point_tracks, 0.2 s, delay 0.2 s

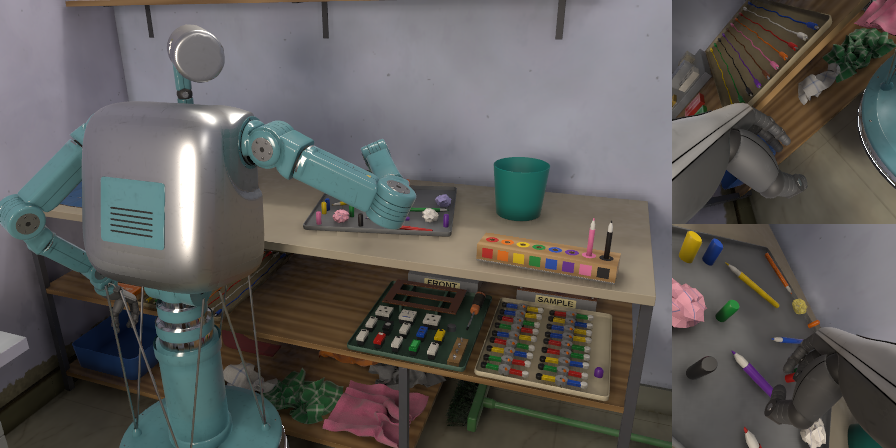R 153 -44 1821, 25 91 35, 13 -38 91, 12, tips 17 28 106, 18 66 108, 6 44 74. L -637 308 1893, -6 99 15, -40 11 -91, 46, tips 15 -16 124, 21 -77 125, 4 -77 125. Base. Camera 1456, -4 -92 -38
0: (378.7, 169.2, 1.779)
1: (387.6, 209.9, 1.806)
2: (388.2, 206.0, 1.835)
3: (0.017, 0.028, 0.106)
4: (0.018, 0.066, 0.108)
5: (0.006, 0.044, 0.074)
10: (124.0, 286.5, 1.875)
11: (115.7, 328.1, 1.863)
12: (131.2, 322.3, 1.923)
13: (0.015, -0.016, 0.124)
14: (0.021, -0.077, 0.125)
15: (0.004, -0.077, 0.125)
base: (0.000, 0.000, 0.000)

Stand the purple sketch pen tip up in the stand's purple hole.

0: (378.0, 174.0, 1.786)
1: (386.7, 214.7, 1.812)
2: (387.3, 210.8, 1.841)
4: (0.017, 0.066, 0.108)
10: (123.8, 286.4, 1.875)
11: (115.5, 328.1, 1.862)
12: (131.0, 322.3, 1.923)
14: (0.021, -0.078, 0.125)
